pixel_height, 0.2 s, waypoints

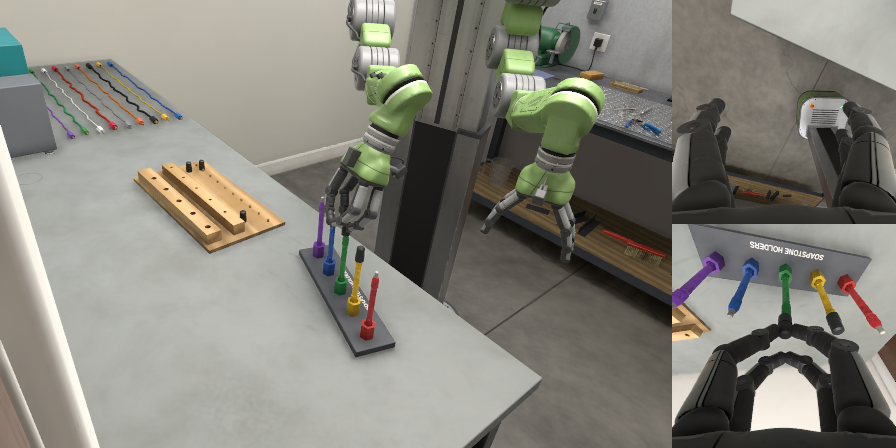R 46 481 759, -36 91 -22, 53 0 -85, 8, tips 19 -10 146, 18 14 146, -18 6 145, -18 -4 146. L 401 491 762, 0 100 0, -86 0 51, 126, tips 18 74 147, 18 -74 147, -18 -74 147, -18 74 147. Base. Camera 670, 4 54 84, 100 -8 0

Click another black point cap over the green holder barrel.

R339223183500500500492t500516492i500476488m500478488r500523487 L526236179 B500500500
